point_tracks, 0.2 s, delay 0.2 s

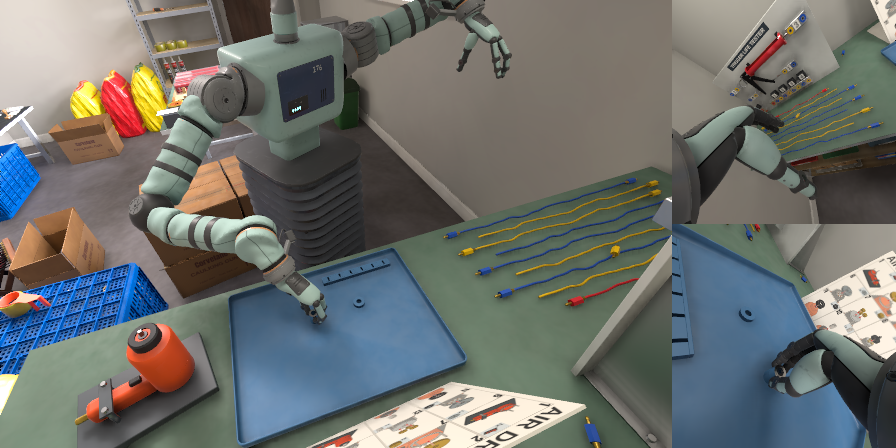R -48 188 692, 10 76 64, 79 33 -52, 11, tips 11 27 105, 21 50 106, 5 51 105. L 333 -356 762, 10 76 64, -67 -42 61, 81, tips 13 10 103, 18 -89 104, 3 -90 105. Base. Camera 609, -10 -76 -64
0: (302.7, 274.8, 0.615)
1: (306.8, 309.0, 0.700)
2: (317.8, 315.9, 0.684)
3: (0.011, 0.027, 0.105)
4: (0.021, 0.050, 0.106)
5: (0.005, 0.051, 0.105)
10: (488.8, 8.3, 0.685)
11: (458.9, 66.5, 0.793)
12: (499.7, 72.5, 0.732)
13: (0.013, 0.010, 0.103)
14: (0.018, -0.089, 0.104)
15: (0.003, -0.090, 0.105)
base: (0.000, 0.000, 0.000)

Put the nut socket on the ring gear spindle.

0: (302.3, 271.8, 0.611)
1: (308.4, 307.8, 0.693)
2: (315.5, 312.3, 0.683)
3: (0.015, 0.042, 0.100)
4: (0.019, 0.041, 0.103)
5: (0.005, 0.046, 0.103)
10: (488.9, 8.3, 0.685)
11: (459.0, 66.5, 0.793)
12: (499.8, 72.5, 0.732)
